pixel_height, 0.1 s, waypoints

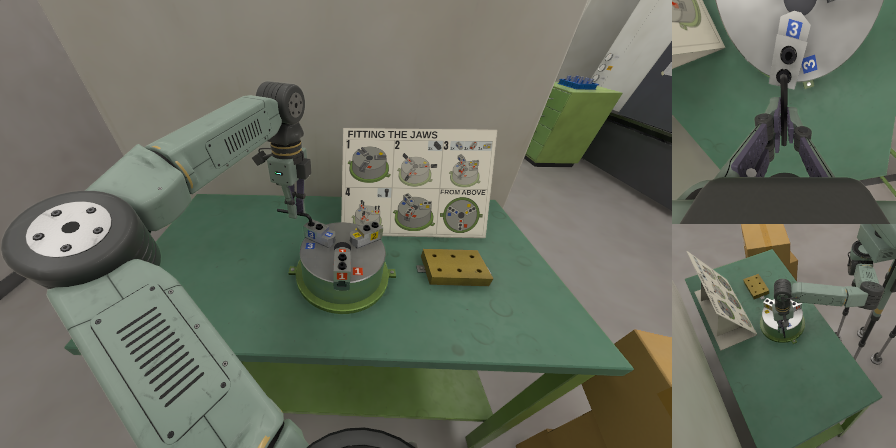R -103 367 512, 0 100 -1, -34 -1 -94, 7. Base. Camera 529, 0 63 78, 100 0 0

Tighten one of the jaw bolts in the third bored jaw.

R302204162501583500493 B499499500
